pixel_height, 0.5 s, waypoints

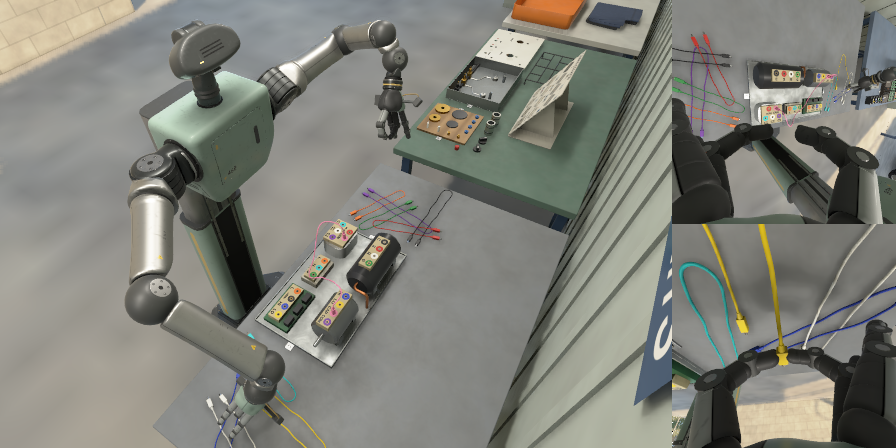R -277 1190 411, -30 93 19, -59 -2 -81, 7, tips 0 -14 128, 23 93 138, 0 10 130, -23 87 142. L 130 833 1074, -9 83 -56, -53 -52 -68, 22, tips 0 21 129, 23 -103 129, 0 -19 130, -23 -100 132. Base. Camera 1247, -3 75 66, 100 4 0

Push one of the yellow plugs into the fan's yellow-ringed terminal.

R252379183512548485493t500511493i500490506m500482488r500503498 L387138414500500500501t500500500i500501500m500500500r500496496 B500501500
